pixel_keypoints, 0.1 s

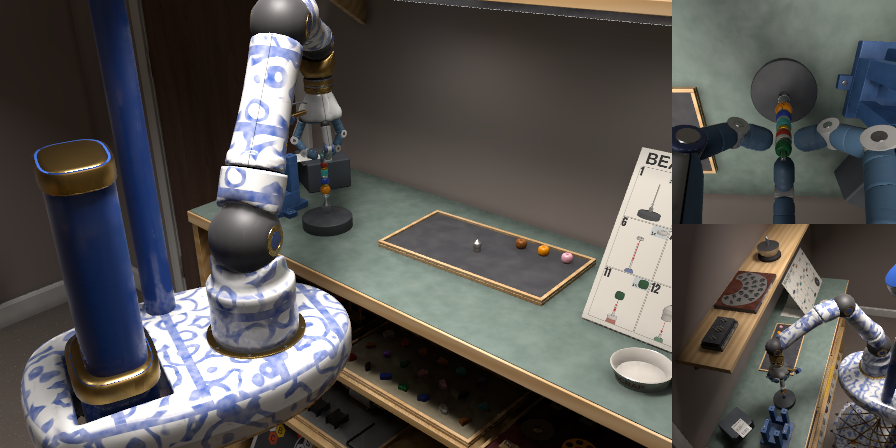R -28 -138 1586, 5 91 41, -27 -39 88, 21, tips 0 -19 132, 16 9 132, -16 9 132. Base. Camera 694, -5 -91 -42

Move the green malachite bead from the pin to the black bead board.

R483321500488406502484399498t500502501i498499501m501499501
